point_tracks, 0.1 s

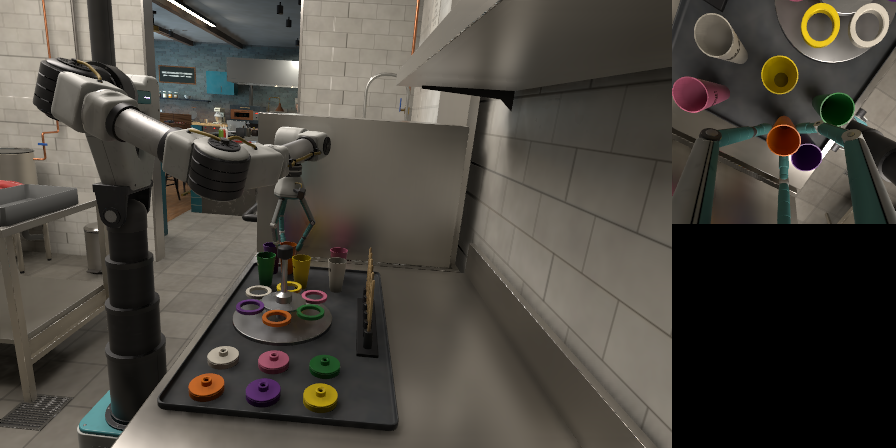R -136 64 1137, -7 96 27, -100 -8 4, 43, tips 0 -28 199, 23 13 199, -25 14 199. Base. Camera 462, 6 -96 -26
0: (288.6, 204.3, 1.105)
1: (298.0, 246.5, 1.136)
2: (276.0, 244.7, 1.138)
3: (0.000, -0.028, 0.199)
4: (0.023, 0.013, 0.199)
5: (-0.025, 0.014, 0.199)
base: (0.000, 0.000, 0.000)

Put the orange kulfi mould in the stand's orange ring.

0: (289.0, 191.6, 1.096)
1: (295.9, 234.3, 1.127)
2: (278.9, 232.9, 1.129)
3: (0.000, -0.022, 0.198)
4: (0.016, 0.009, 0.197)
5: (-0.018, 0.010, 0.198)
